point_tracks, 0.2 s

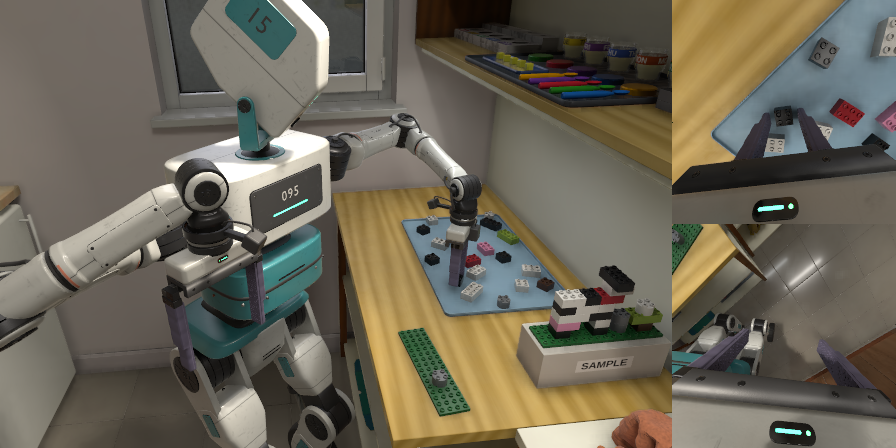R -175 178 793, 2 89 45, -64 36 -68, 128. L 328 141 1364, 2 89 45, 47 -41 78, 50. Base. Camera 775, -2 -89 -45
0: (214.1, 271.2, 0.739)
1: (258.7, 313.1, 0.843)
2: (184.6, 361.4, 0.742)
10: (459.8, 235.9, 1.310)
11: (459.3, 268.6, 1.392)
12: (452.1, 281.3, 1.337)
base: (0.000, 0.000, 0.000)

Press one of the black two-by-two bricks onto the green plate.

0: (213.9, 271.2, 0.739)
1: (258.6, 313.1, 0.843)
2: (184.5, 361.4, 0.742)
10: (459.7, 237.2, 1.311)
11: (457.7, 272.4, 1.382)
12: (453.5, 279.7, 1.350)
